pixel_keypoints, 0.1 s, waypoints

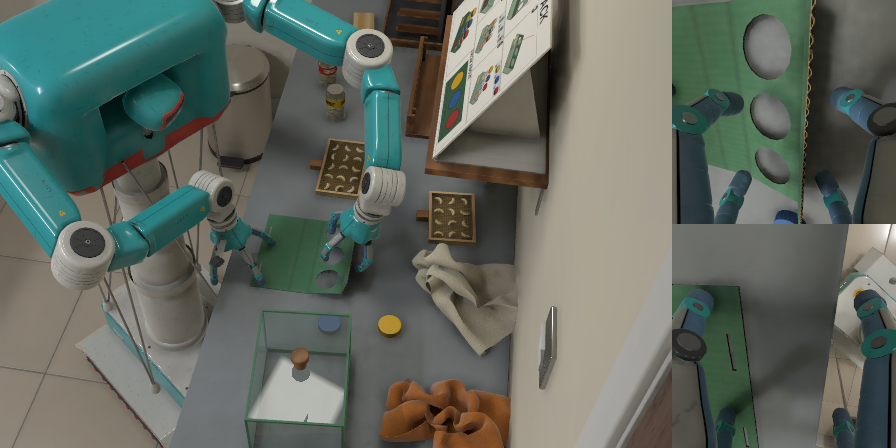R -194 77 1790, 21 65 73, -57 -53 64, 126, tips 0 -73 123, 72 0 123, 0 72 123, -72 0 124. L 19 50 1754, -32 56 76, 78 -30 55, 89, tips 0 53 123, 48 0 123, 0 -49 123, -48 0 123. Base. Camera 1419, 0 -64 -76

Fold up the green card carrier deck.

R392502503425589504390529502t500504502i500500500m500500500r503500501 L528493508523532506488553508t500493500i496500500m500505500r504500500 B501500500
